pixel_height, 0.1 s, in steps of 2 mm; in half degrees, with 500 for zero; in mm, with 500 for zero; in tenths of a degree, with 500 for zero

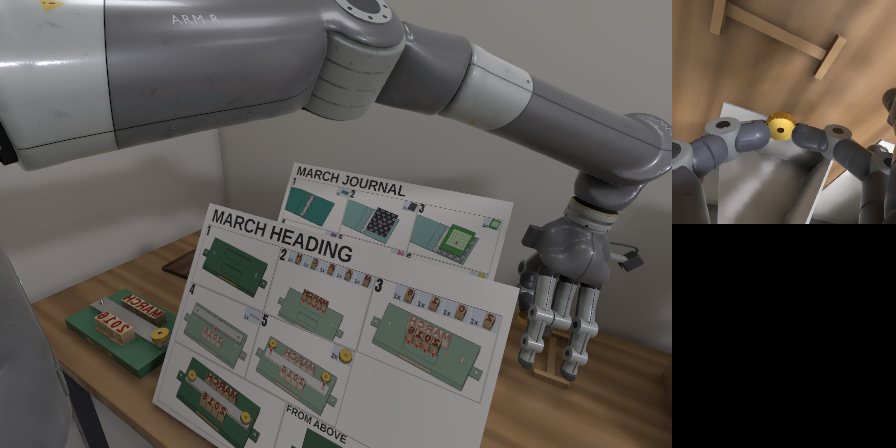R 321 378 477, -20 98 4, -16 1 -99, 17, tips 0 -24 158, 30 95 176, 0 17 160, -30 96 176. Base. Camera 1265, 1 42 91, 100 -2 0

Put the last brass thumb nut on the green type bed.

R538317449502498504485t500507497i500500500m500490495r500500500 B500500500
